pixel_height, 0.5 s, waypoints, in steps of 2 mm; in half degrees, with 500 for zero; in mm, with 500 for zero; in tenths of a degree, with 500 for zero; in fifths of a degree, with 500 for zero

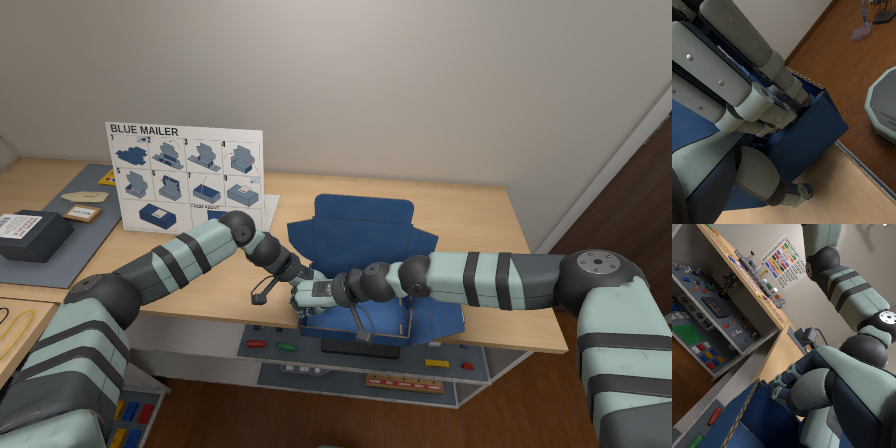R -72 611 290, -34 94 4, -94 -34 10, 0, tips 11 34 104, 18 38 104, 3 40 104, -11 38 102. L -60 676 352, -6 100 -1, -100 -6 5, 53, tips 12 -7 104, 18 -72 105, 4 -72 105, -10 -72 102. Base. Head 6 49. Camera 1513, 0 75 66, 100 0 0

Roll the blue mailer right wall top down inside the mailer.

R303316442498500498500t502508498i500497498m500498500r500500500 L310301414500500500501t501500500i500499500m499499501r500500500 B500500500
